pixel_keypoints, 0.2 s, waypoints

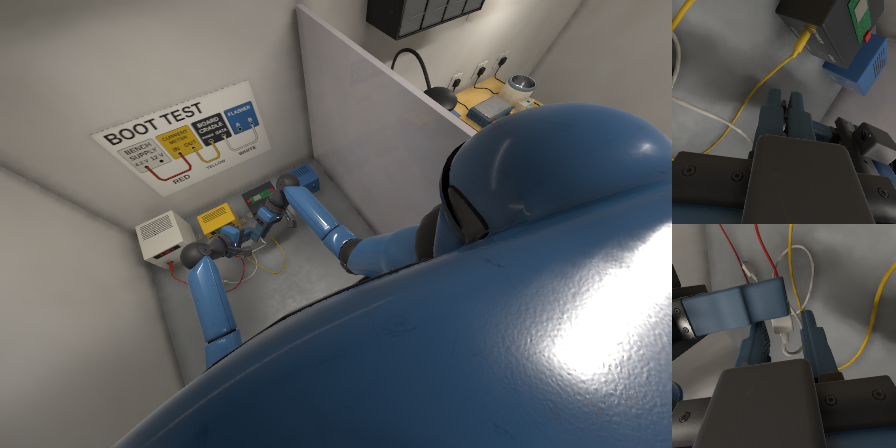R -276 42 800, -55 74 38, 31 -23 92, 32. L -307 29 803, 28 -25 93, 32 -89 -33, 8. Base. Camera 839, 0 -46 -89

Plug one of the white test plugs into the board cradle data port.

R437477500421517518425515482 L390527498415503495412519502 B500500500
